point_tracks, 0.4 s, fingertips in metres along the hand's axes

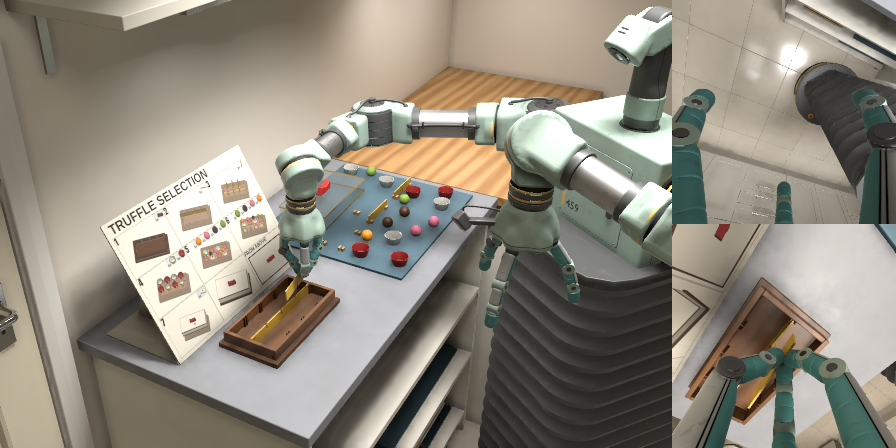R -68 93 1524, 0 84 54, 94 18 -30, 0, tips 0 -9 147, 5 4 146, -6 4 146. L 266 99 1084, 0 87 50, -40 -46 79, 142, tips 0 82 147, 71 -41 147, -71 -41 147. Base. Camera 1786, 0 -87 -50
0: (300.4, 219.1, 1.459)
1: (297.7, 267.0, 1.527)
2: (306.6, 268.9, 1.521)
3 thumb: (0.000, -0.009, 0.147)
4 index: (0.005, 0.004, 0.146)
5 middle: (-0.006, 0.004, 0.146)
10: (525.7, 219.2, 1.024)
11: (484.5, 262.4, 1.149)
12: (550.1, 320.8, 1.020)
13 thumb: (0.000, 0.082, 0.147)
14 index: (0.071, -0.041, 0.147)
15 middle: (-0.071, -0.041, 0.147)
base: (0.000, 0.000, 0.000)

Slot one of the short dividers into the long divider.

0: (293.5, 225.8, 1.435)
1: (291.4, 272.2, 1.509)
2: (302.5, 278.0, 1.491)
3 thumb: (-0.002, 0.010, 0.136)
4 index: (-0.012, -0.011, 0.132)
5 middle: (0.011, -0.009, 0.133)
10: (525.8, 219.2, 1.024)
11: (484.6, 262.4, 1.149)
12: (550.1, 320.8, 1.020)
